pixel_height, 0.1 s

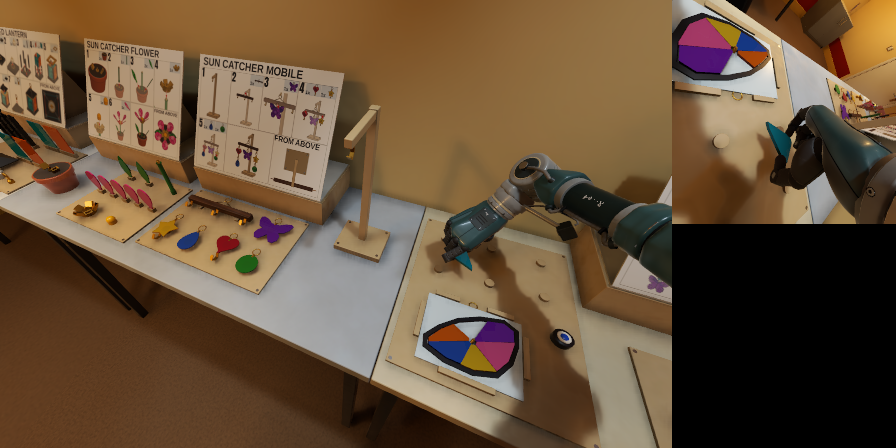R 277 501 408, -4 98 21, -89 6 -45, 19, tips 17 23 107, 17 70 108, 7 44 68, -10 41 60, -21 40 54. Base. Camera 538, 0 70 71, 100 0 0

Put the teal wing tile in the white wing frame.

R459270035503446508485t500503499i500497499m500500498r500501498l500501499 B500500500
